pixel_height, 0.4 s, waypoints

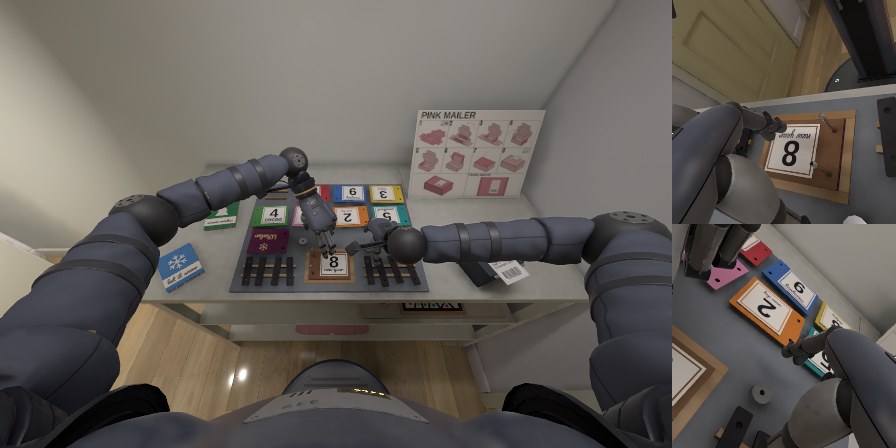R 106 552 351, -1 100 9, -12 -9 99, 96, tips 15 -8 124, 23 102 125, 6 103 125, -10 40 67, -21 39 59. L -54 533 357, 0 100 -1, -59 1 81, 96, tips 15 9 124, 24 -103 125, 6 -103 125, -10 -40 66, -21 -39 60. Base. Head 0 52. Camera 616, 0 79 61, 100 0 0

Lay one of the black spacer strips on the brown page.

R366249041503508500499t500501500i500499500m500501500r500501500l500500500 L301224089500414500497t500499500i500501500m500501500r500500500l500500500 B500500500 E500499
